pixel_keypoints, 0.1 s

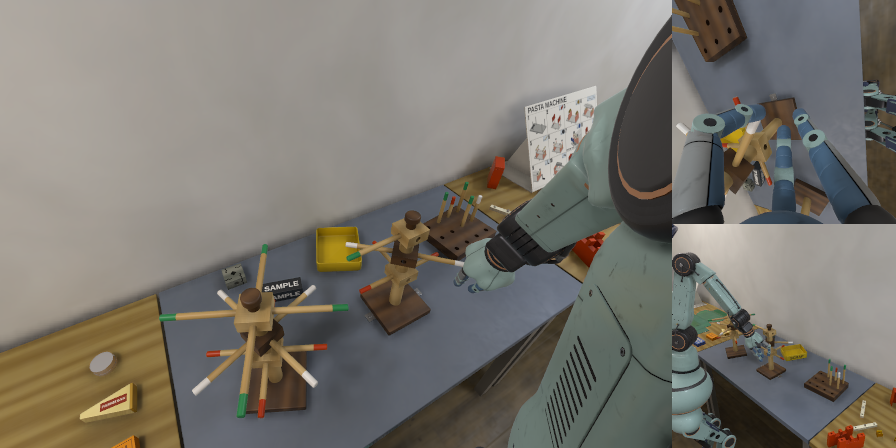R 280 116 664, 1 42 91, -30 86 -40, 30, tips 0 -32 146, 14 13 156, -15 8 156. Base. Head -29 42. Camera 730, 0 -74 -67

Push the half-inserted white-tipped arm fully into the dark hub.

R656554501631566498629596501t500501500i500500500m500500500 B500500501 E501500
